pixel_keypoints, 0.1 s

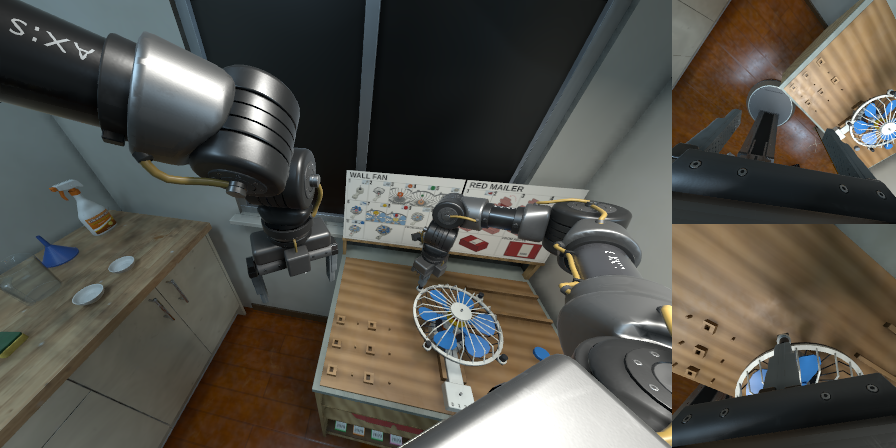R 290 193 750, 0 78 63, 83 -35 44, 0. L -67 106 401, 0 78 63, 93 -23 29, 110. Base. Head -22 39. Camera 1637, 0 -78 -63

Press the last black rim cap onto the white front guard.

R595549504 L454512501 B500500500
